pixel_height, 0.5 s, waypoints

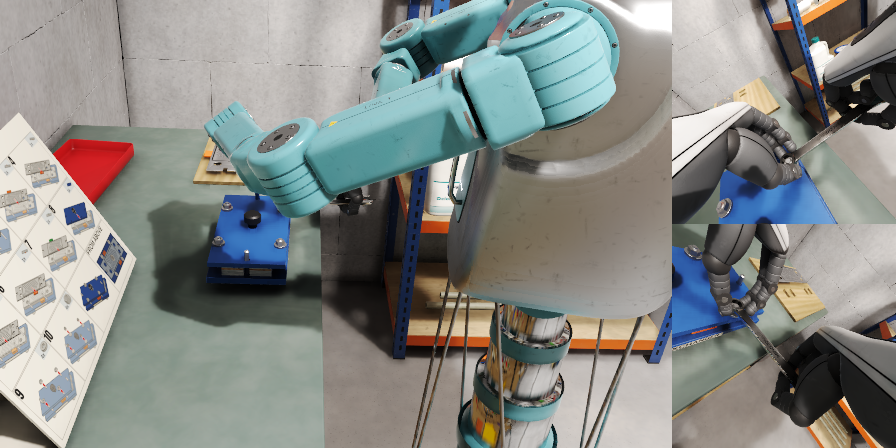R 46 579 1084, 0 100 0, -33 0 94, 0, tips 17 40 106, 19 50 107, 6 45 63. L -67 562 1084, 29 96 3, -3 4 -100, 16, tips 15 -31 125, 24 -61 125, 6 -62 126. Base. Camera 635, 2 49 87, 100 -5 0

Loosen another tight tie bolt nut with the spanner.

R344218045500501500501t501504498i501497498m500500501 L283202071500501510497t500498500i500500500m500501500 B500500500
